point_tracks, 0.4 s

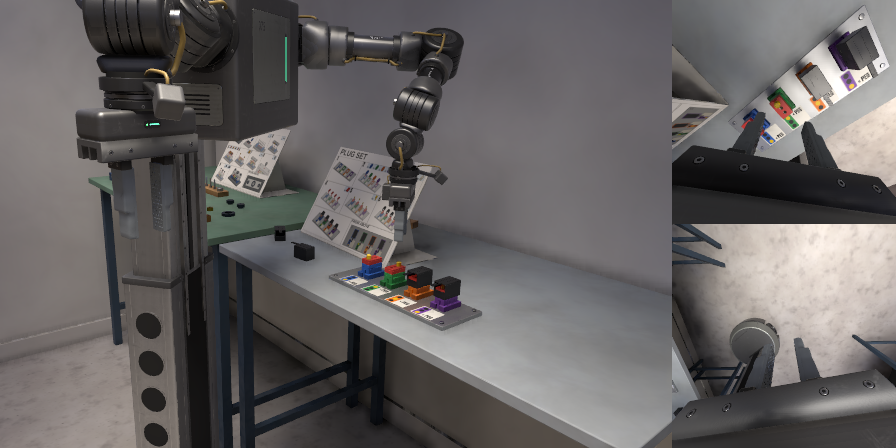R -203 -1 612, -2 96 27, -64 19 -75, 28. L 150 20 1328, -2 96 26, -23 25 -94, 52. Base. Camera 503, 2 -97 -26
0: (137.0, 107.8, 0.580)
1: (164.2, 217.8, 0.630)
2: (124.1, 226.4, 0.594)
10: (402.2, 180.8, 1.297)
11: (397.4, 235.9, 1.295)
12: (401.3, 227.7, 1.362)
base: (0.000, 0.000, 0.000)

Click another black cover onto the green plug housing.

0: (139.1, 107.1, 0.581)
1: (166.0, 216.8, 0.632)
2: (126.0, 225.4, 0.595)
10: (401.6, 180.6, 1.299)
11: (396.8, 235.6, 1.297)
12: (400.8, 227.5, 1.364)
base: (-0.023, -0.002, 0.170)
